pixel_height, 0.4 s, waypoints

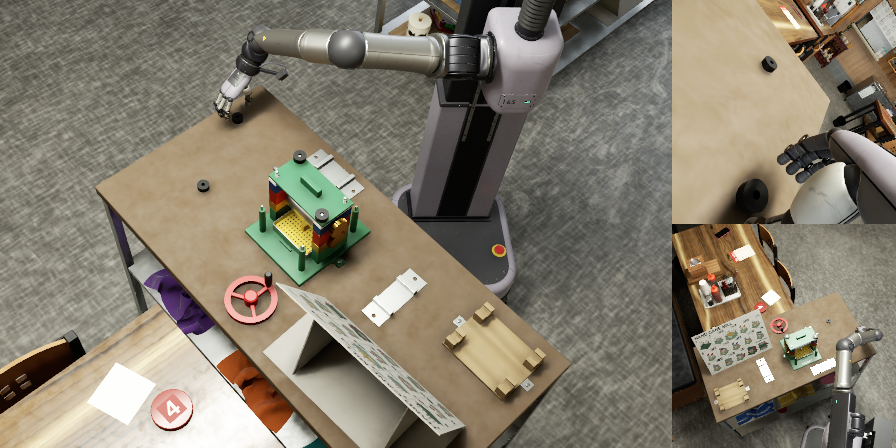R -160 1599 1379, 0 100 1, -74 1 -68, 55, tips 12 6 104, 18 73 105, 3 73 105, -11 73 102. Base. Camera 1646, 5 84 54, 100 -6 0

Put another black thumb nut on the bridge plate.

R238115020499500501501t500500500i500500500m500500500r500500500 B500500500
